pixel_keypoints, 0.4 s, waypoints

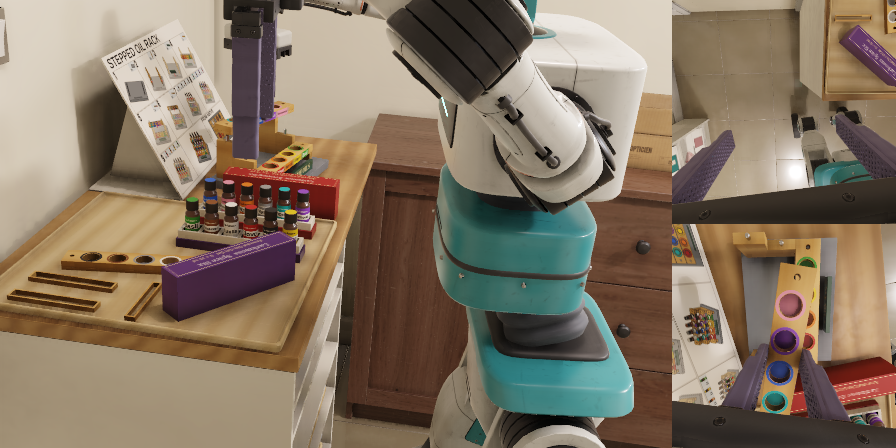R -158 -225 1643, -6 91 42, 86 26 -45, 39. L -85 -104 863, -6 91 41, 4 -41 91, 128. Base. Camera 631, 6 -91 -41

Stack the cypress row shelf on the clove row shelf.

R424240508414325505433332510 L421176500 B500500500
